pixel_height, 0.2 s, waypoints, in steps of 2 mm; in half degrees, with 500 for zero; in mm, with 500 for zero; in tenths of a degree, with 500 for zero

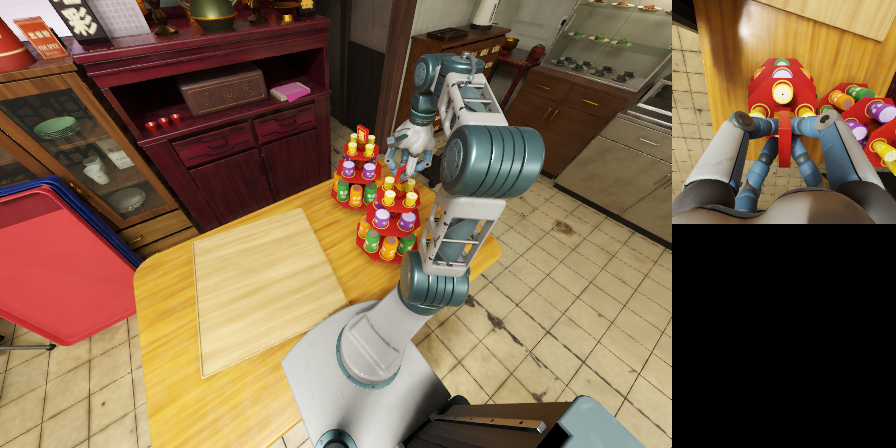R 204 438 554, -2 100 1, 11 0 99, 17, tips 0 -17 156, 20 0 156, 0 19 156, -18 0 156. Base. Camera 1545, 0 78 63, 100 0 0

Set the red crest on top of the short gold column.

R403171553500500500485t500522487i466500477m502467478r531500480 B500500500
